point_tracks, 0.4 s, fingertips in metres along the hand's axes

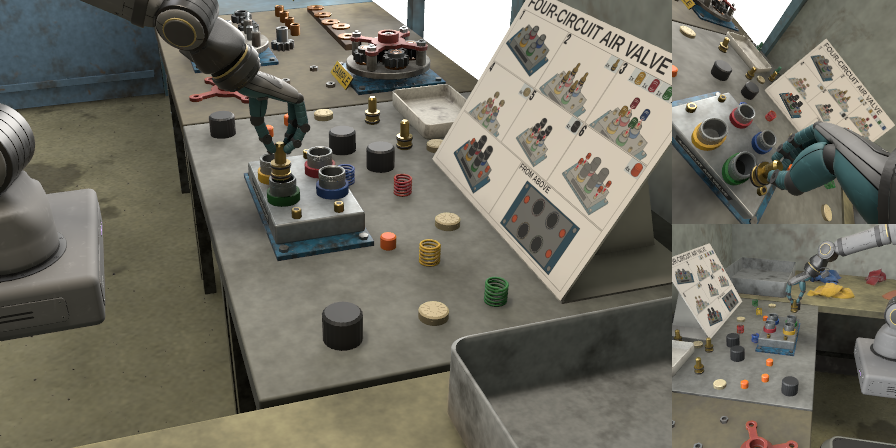R -76 -107 1067, 2 88 48, 94 -18 28, 8, tips 13 29 104, 20 50 106, 5 49 105. Base. Camera 562, -2 -87 -49
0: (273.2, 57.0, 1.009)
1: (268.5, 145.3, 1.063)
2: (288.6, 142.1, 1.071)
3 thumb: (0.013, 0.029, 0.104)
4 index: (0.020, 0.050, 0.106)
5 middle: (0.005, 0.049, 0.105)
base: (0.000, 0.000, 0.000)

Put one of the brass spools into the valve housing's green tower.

0: (274.6, 54.8, 1.032)
1: (273.1, 140.9, 1.087)
2: (286.5, 138.2, 1.094)
3 thumb: (0.015, 0.042, 0.099)
4 index: (0.019, 0.042, 0.103)
5 middle: (0.005, 0.043, 0.103)
